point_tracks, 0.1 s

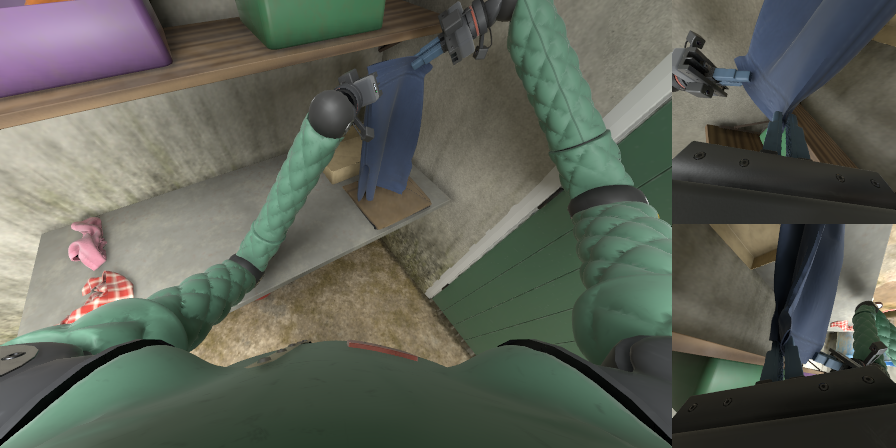R 210 -425 586, -76 24 61, 13 97 -22, 4. L 83 -356 558, 44 -69 57, -80 -2 60, 7. Base. Head 0 55. Camera 1571, 0 -57 -82
0: (466.3, 25.0, 0.513)
1: (414.2, 56.9, 0.588)
2: (416.2, 64.4, 0.583)
10: (348.7, 98.2, 0.490)
11: (363.5, 82.2, 0.566)
12: (373.3, 78.1, 0.550)
base: (0.000, 0.000, 0.000)
head: (0.000, 0.960)

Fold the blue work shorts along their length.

0: (467.6, 24.5, 0.514)
1: (415.5, 56.7, 0.589)
2: (417.3, 63.4, 0.584)
10: (348.6, 98.2, 0.489)
11: (363.8, 82.0, 0.565)
12: (372.5, 78.4, 0.551)
head: (0.003, 0.959)
